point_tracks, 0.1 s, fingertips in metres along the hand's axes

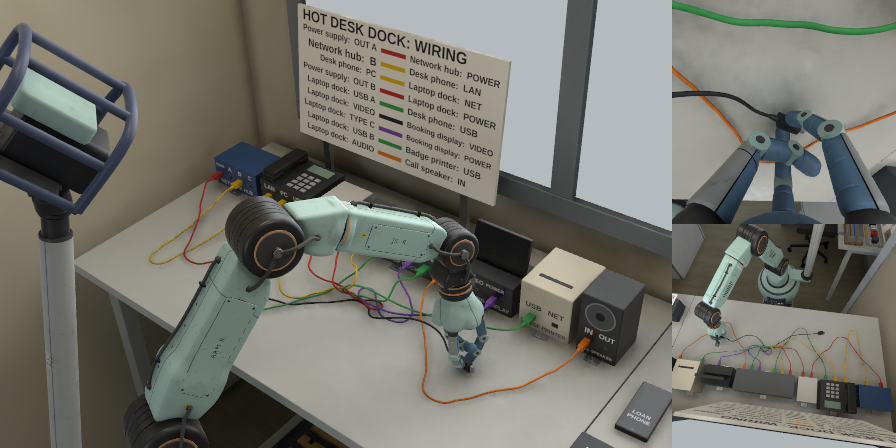R 235 249 1613, 15 86 49, 62 31 -72, 18, tips 0 29 102, 11 4 147, -10 4 147. Base. Camera 1179, -7 -81 -58
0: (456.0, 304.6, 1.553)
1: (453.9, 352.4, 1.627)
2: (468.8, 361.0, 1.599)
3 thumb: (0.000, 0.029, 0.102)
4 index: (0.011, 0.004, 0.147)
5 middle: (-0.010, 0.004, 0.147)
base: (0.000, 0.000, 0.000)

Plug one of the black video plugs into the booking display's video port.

0: (455.5, 304.8, 1.551)
1: (457.0, 353.2, 1.622)
2: (466.3, 358.5, 1.605)
3 thumb: (0.000, 0.029, 0.103)
4 index: (-0.006, 0.003, 0.140)
5 middle: (0.006, 0.001, 0.139)
